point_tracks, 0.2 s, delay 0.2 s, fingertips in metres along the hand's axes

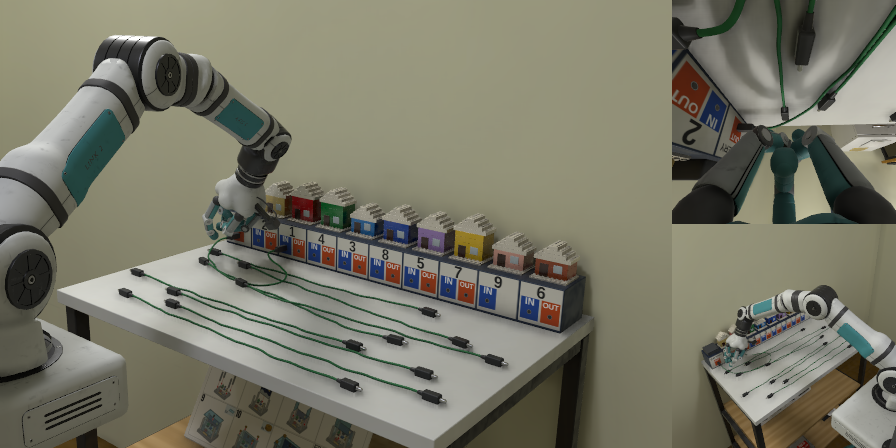R -230 20 1616, -41 72 56, -90 -43 -10, 21, tips 0 13 127, -13 10 110, 11 15 147, 14 -19 84, -18 -6 146. Base. Camera 504, 2 -96 -27
0: (242.9, 189.0, 1.548)
1: (232.0, 236.9, 1.618)
2: (213.7, 228.2, 1.614)
3 thumb: (0.000, 0.013, 0.127)
4 index: (-0.013, 0.010, 0.110)
5 middle: (0.011, 0.015, 0.147)
6 ring: (0.014, -0.019, 0.084)
7 little: (-0.018, -0.006, 0.146)
base: (0.000, 0.000, 0.000)

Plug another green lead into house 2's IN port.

0: (242.5, 188.3, 1.553)
1: (231.8, 236.9, 1.621)
2: (210.0, 226.8, 1.614)
3 thumb: (0.000, 0.028, 0.101)
4 index: (-0.020, 0.007, 0.095)
6 ring: (0.013, -0.017, 0.093)
7 little: (-0.018, -0.005, 0.146)
